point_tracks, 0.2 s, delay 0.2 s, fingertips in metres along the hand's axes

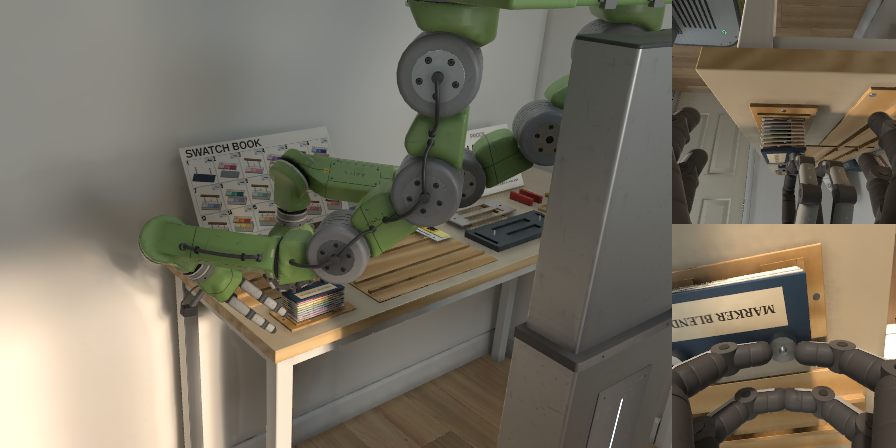R -99 128 1386, -8 89 44, -87 16 -46, 14, tips 19 -15 131, 18 15 130, -18 5 129, -18 -5 129. L -155 154 1297, 54 50 68, -60 -33 73, 126, tips 18 72 147, 18 -72 147, -18 -71 147, -18 71 147. Base. Camera 711, 4 -92 -39
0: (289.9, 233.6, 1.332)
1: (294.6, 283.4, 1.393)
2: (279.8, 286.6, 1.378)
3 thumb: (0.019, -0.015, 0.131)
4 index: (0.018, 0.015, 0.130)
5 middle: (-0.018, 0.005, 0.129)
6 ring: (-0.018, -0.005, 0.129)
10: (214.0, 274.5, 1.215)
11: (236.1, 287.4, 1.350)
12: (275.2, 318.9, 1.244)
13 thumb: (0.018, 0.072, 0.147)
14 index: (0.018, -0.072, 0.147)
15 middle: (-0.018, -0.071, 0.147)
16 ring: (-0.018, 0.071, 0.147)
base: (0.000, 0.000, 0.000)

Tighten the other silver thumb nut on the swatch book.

0: (290.1, 234.1, 1.332)
1: (292.3, 284.6, 1.390)
2: (283.3, 286.3, 1.381)
3 thumb: (0.019, 0.001, 0.120)
4 index: (0.018, -0.007, 0.116)
5 middle: (-0.018, -0.014, 0.115)
6 ring: (-0.018, 0.015, 0.114)
10: (213.8, 274.6, 1.215)
11: (236.0, 287.4, 1.350)
12: (275.1, 319.0, 1.244)
